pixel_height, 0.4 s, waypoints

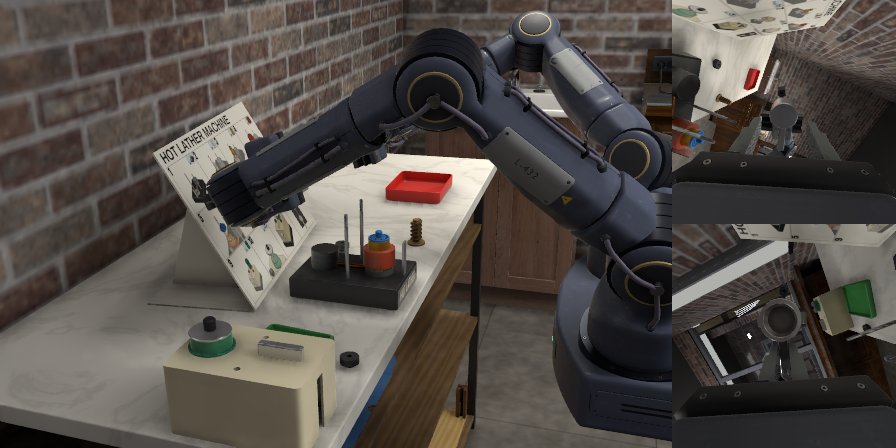R -10 303 1212, -49 1 -87, 28 95 -14, 13. L -70 313 1163, 30 6 95, -28 -95 15, 63. Base. Camera 555, -1 34 94, 100 3 0

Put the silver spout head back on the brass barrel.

R334145252500500500487 L308153239 B500500500
